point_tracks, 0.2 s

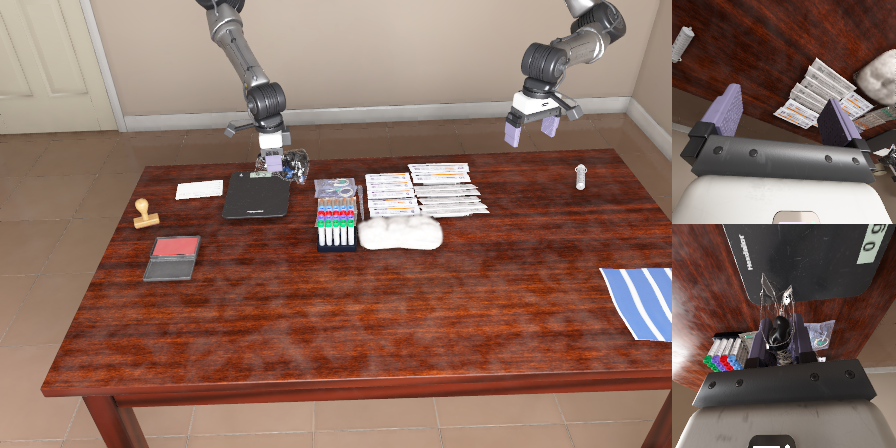R -156 -153 1451, 4 79 61, -10 -61 79, 21. L 453 -210 1337, 4 79 61, -92 27 -29, 94. Base. Camera 890, -4 -79 -61
0: (268.0, 119.8, 1.377)
1: (273.6, 166.8, 1.435)
2: (273.4, 158.2, 1.467)
10: (538.6, 84.7, 1.263)
11: (509.0, 138.5, 1.320)
12: (549.0, 127.6, 1.353)
base: (0.000, 0.000, 0.000)

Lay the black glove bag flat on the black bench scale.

0: (256.7, 128.6, 1.414)
1: (261.7, 173.7, 1.472)
2: (262.8, 166.2, 1.501)
10: (538.8, 84.7, 1.263)
11: (509.2, 138.5, 1.319)
12: (549.2, 127.6, 1.353)
